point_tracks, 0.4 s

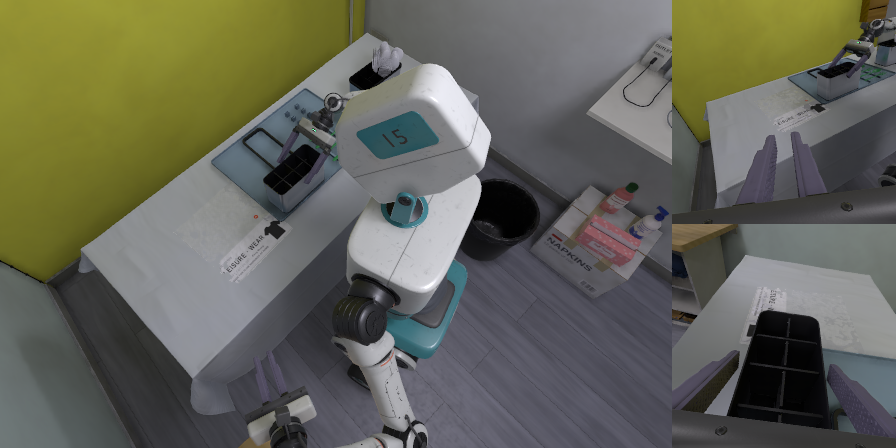R -143 -185 1369, -54 81 23, -74 -59 32, 118. L -162 309 905, -38 -51 77, 91 -38 19, 20. Base. Camera 1990, -1 -47 -88
0: (311.4, 138.8, 1.340)
1: (307.7, 180.2, 1.346)
2: (278.8, 158.2, 1.391)
10: (277.5, 405.4, 0.812)
11: (271.7, 355.7, 0.909)
12: (255.1, 363.5, 0.901)
base: (0.000, 0.000, 0.000)

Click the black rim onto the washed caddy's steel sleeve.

0: (311.7, 131.8, 1.303)
1: (304.4, 173.6, 1.312)
2: (278.6, 149.9, 1.360)
10: (277.5, 405.4, 0.812)
11: (271.7, 355.7, 0.909)
12: (255.1, 363.6, 0.901)
